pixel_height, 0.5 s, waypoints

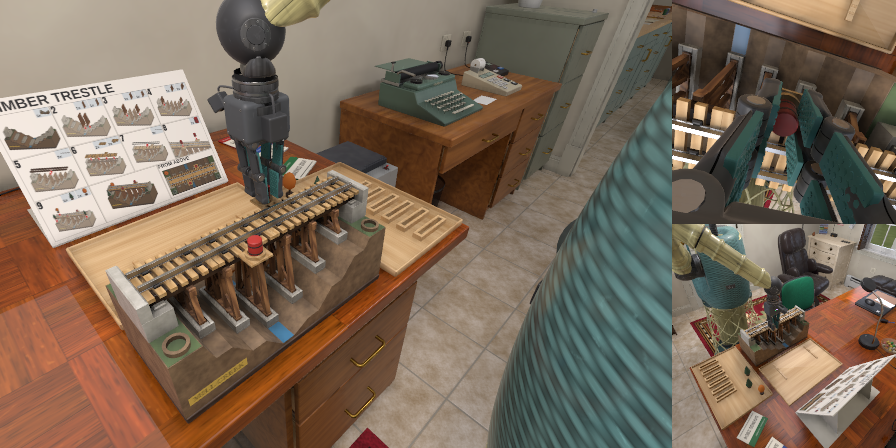R -105 316 542, 0 100 0, 70 0 72, 16. Base. Camera 525, 3 58 81, 100 -4 0

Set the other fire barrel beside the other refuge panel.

R262184209501500500515 B500500500
